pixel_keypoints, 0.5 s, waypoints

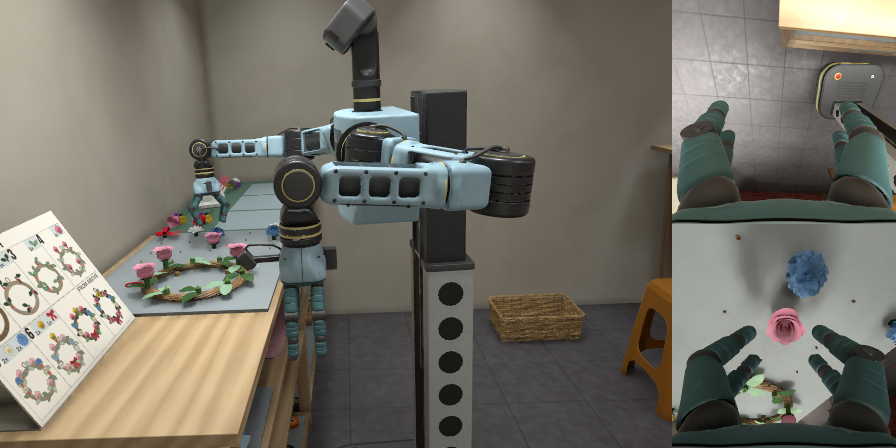R -396 -14 1775, 9 98 15, 91 -14 39, 57, tips 18 -36 131, 19 37 131, -19 37 131, -19 -37 131. L -43 155 829, 5 97 25, -5 -25 97, 112, tips 19 66 131, 19 -66 131, -19 -66 131, -19 66 131. Base. Camera 513, -5 -97 -25

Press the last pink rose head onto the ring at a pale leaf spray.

R372454505362513504389507504t500500500i500500500m500500500r500500500 L465540499470629499470686499 B500500500
